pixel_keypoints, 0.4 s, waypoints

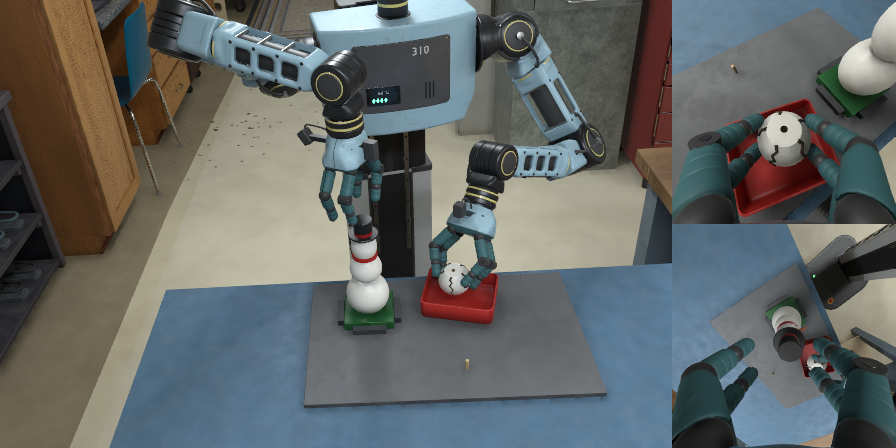R 30 -34 1154, 12 83 54, 52 -52 68, 60, tips 18 -38 131, 19 38 131, -19 38 131, -19 -38 131. L 216 94 1257, -31 95 1, -80 -27 53, 41, tips 19 29 130, 19 -28 130, -19 -30 131, -19 31 131. Camera 863, -8 -83 -55

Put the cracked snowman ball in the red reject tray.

R451350476466466472484429473t500500500i500500499m500500500r500500499 L636502510605589507626601513t500498500i500504499m500506499r500493499
